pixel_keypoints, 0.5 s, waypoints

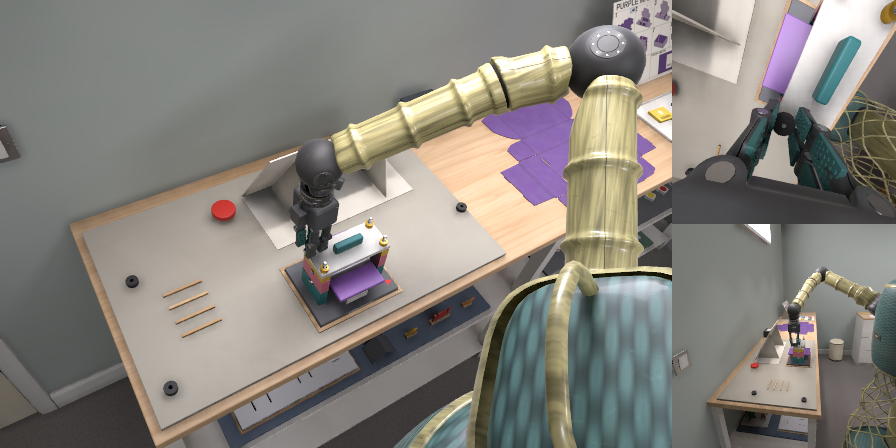R -50 37 1144, -9 62 78, 60 66 -45, 24. Base. Camera 1097, 10 -62 -78

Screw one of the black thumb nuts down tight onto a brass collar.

R479469500467512502483537499
